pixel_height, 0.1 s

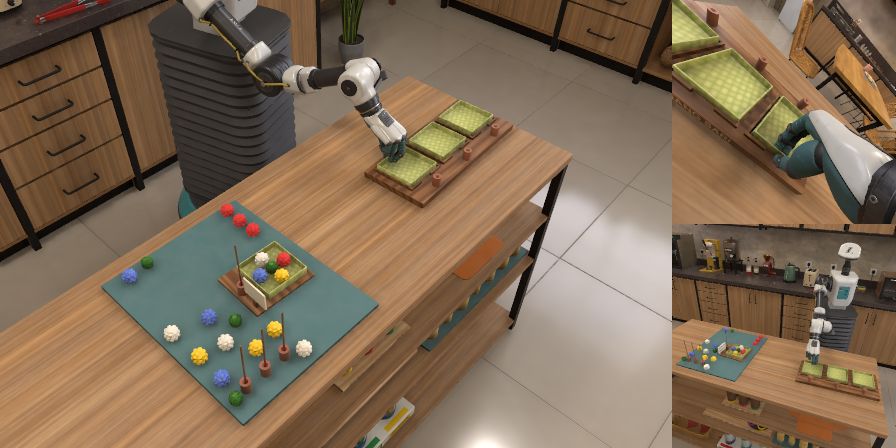R 141 1056 1311, 0 100 0, 83 0 -56, 4, tips 15 36 125, 23 56 125, 7 54 125, -10 43 56, -22 42 51. Base. Camera 1095, 0 71 71, 100 0 0

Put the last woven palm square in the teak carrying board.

R390154040500500500513t500495500i500506500m500509500r500498504l501498502 B500500500
